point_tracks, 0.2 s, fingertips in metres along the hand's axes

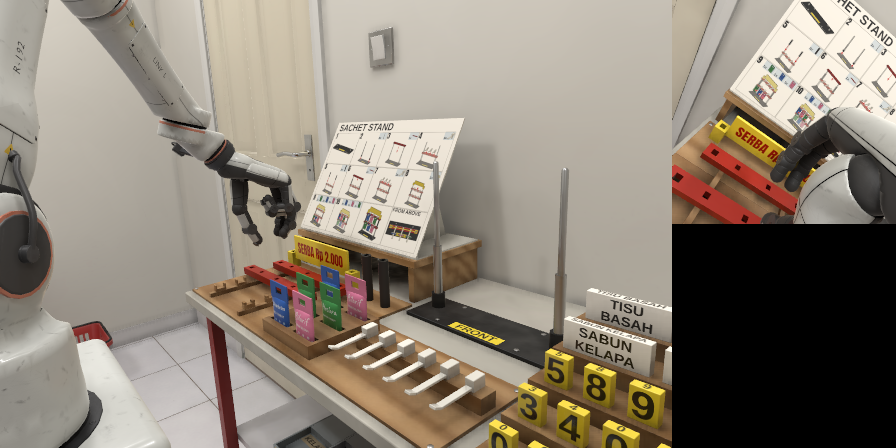R -146 18 1046, 15 95 28, 79 -28 54, 36, tips 21 38 176, 33 95 178, 9 95 178, -14 57 94, -30 56 84. Base. Camera 376, -7 -97 -22
0: (257.0, 177.4, 1.012)
1: (256.3, 235.3, 1.031)
2: (278.8, 227.7, 1.061)
3 thumb: (0.021, 0.038, 0.176)
4 index: (0.033, 0.095, 0.178)
5 middle: (0.009, 0.095, 0.178)
6 ring: (-0.014, 0.057, 0.094)
7 little: (-0.030, 0.056, 0.084)
base: (0.000, 0.000, 0.000)

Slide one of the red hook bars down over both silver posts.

0: (257.9, 187.3, 1.016)
1: (257.1, 244.9, 1.035)
2: (279.7, 237.0, 1.065)
3 thumb: (0.021, 0.037, 0.176)
5 middle: (0.009, 0.096, 0.178)
7 little: (-0.030, 0.056, 0.085)
